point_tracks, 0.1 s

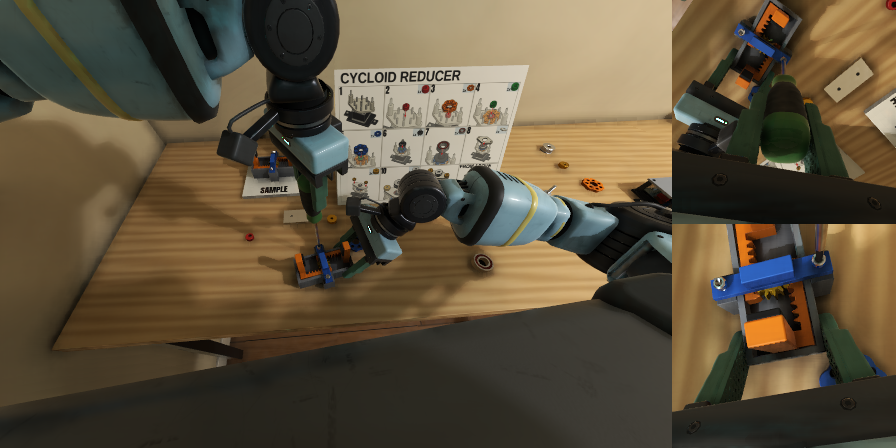R 18 77 487, -59 60 55, -29 -79 55, 56. L -37 -45 350, 0 58 82, -60 -65 46, 29. Base. Camera 467, 0 -57 -82
0: (382.1, 225.9, 0.421)
1: (349.0, 274.4, 0.466)
2: (338.1, 243.9, 0.508)
10: (302.0, 121.5, 0.252)
11: (303.0, 185.3, 0.361)
12: (320.2, 203.9, 0.338)
base: (0.000, 0.000, 0.000)

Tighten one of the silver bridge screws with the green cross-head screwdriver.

0: (382.0, 225.9, 0.421)
1: (348.2, 272.3, 0.469)
2: (338.7, 245.8, 0.505)
10: (302.1, 123.0, 0.255)
11: (310.5, 190.1, 0.359)
12: (311.4, 199.4, 0.348)
